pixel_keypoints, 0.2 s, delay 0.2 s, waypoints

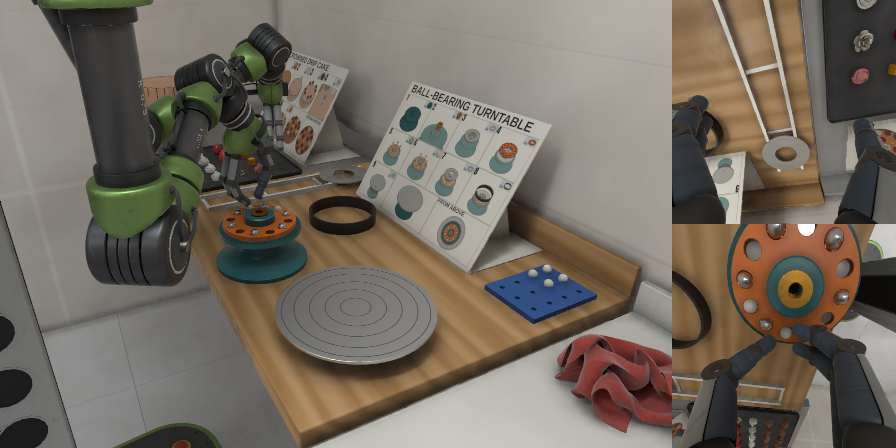R -165 -58 1014, 0 89 45, -74 30 -60, 17, tips 0 -18 145, 12 17 147, -12 16 146. L -156 -214 1297, 0 90 44, -17 -44 88, 126, tips 0 86 139, 12 -85 140, -12 -85 140. Base. Camera 522, 0 -89 -45

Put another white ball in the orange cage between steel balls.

R451355462463445464444453464t500499501i500499500m500500500 L434296500t500500500i500499500m500500501 B500500500
